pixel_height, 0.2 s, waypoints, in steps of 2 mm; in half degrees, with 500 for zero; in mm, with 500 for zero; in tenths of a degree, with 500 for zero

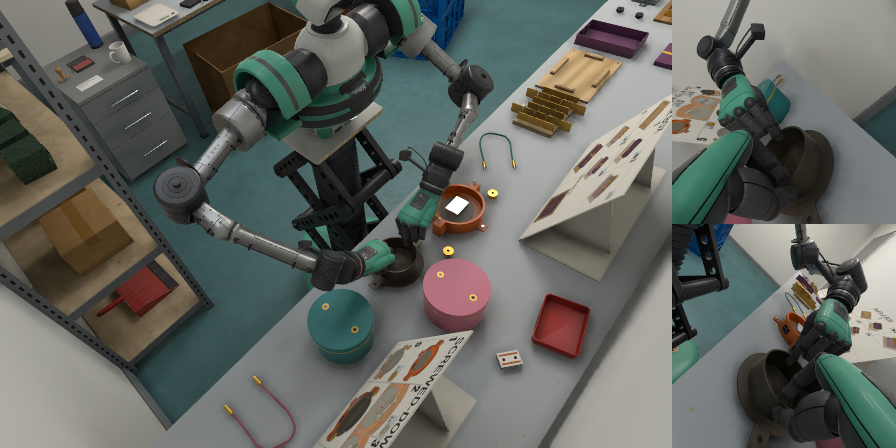R -14 885 566, 20 97 9, 67 -20 71, 0, tips 15 43 124, 17 56 126, 6 45 63, -10 43 56, -22 42 51. L 59 884 641, -8 97 -22, 67 22 71, 0, tips 15 -39 125, 17 -52 126, 6 -45 62, -10 -43 56, -22 -41 51. Base. Camera 1778, -10 77 62, 99 13 0

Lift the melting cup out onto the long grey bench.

R379269445500500500500t500499500i500501499m500499500r500500500l500500500 L407240447500500500500t500500500i501498500m500500500r500500500l500500500
